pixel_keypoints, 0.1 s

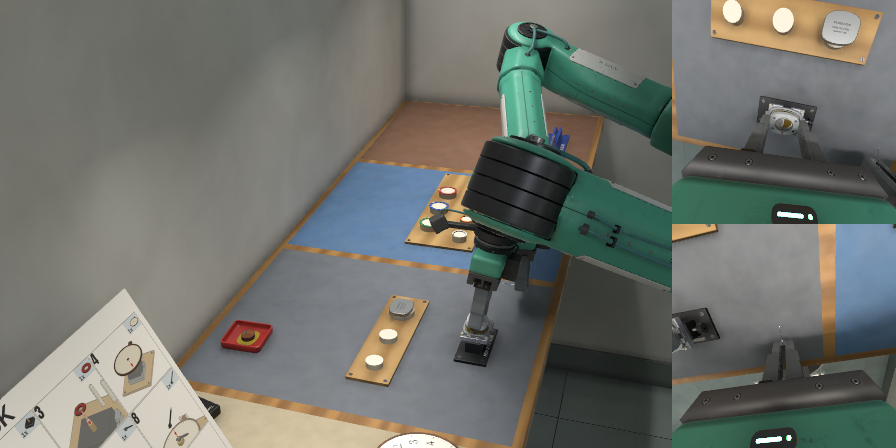R 323 101 1498, 4 89 45, 34 -43 83, 6. L 227 144 1374, -13 91 40, 34 -34 88, 41. Base. Camera 820, -4 -89 -45

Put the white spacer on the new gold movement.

R687493500682589502684580498 L654534500643625497637645504 B500500500
